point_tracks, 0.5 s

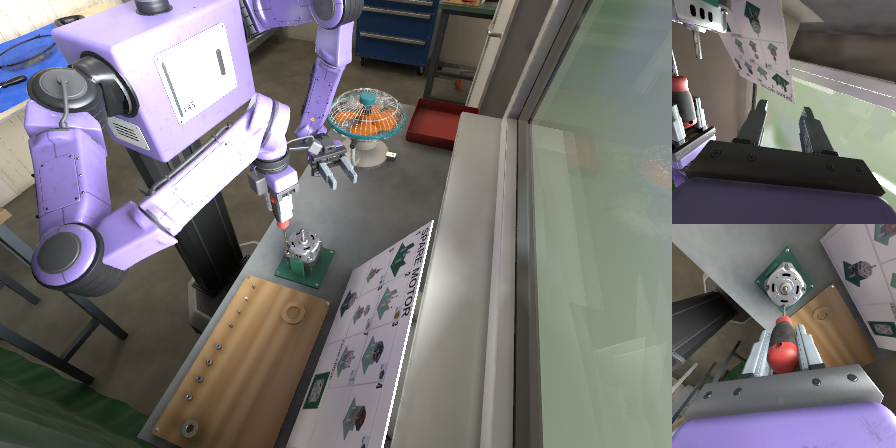R -119 -31 720, -1 65 76, 65 59 -49, 33. L 18 -112 859, 43 73 -53, 90 -32 30, 46. Base. Camera 755, 1 -65 -76
0: (271.0, 163.7, 0.629)
1: (271.5, 201.1, 0.733)
2: (285.8, 215.3, 0.707)
10: (322.3, 149.6, 0.923)
11: (353.7, 175.0, 0.869)
12: (330.1, 182.4, 0.849)
base: (0.000, 0.000, 0.000)

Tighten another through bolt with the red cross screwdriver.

0: (271.1, 163.3, 0.631)
1: (281.3, 204.5, 0.728)
2: (275.9, 210.7, 0.716)
10: (322.3, 149.5, 0.923)
11: (353.7, 175.0, 0.869)
12: (330.2, 182.4, 0.849)
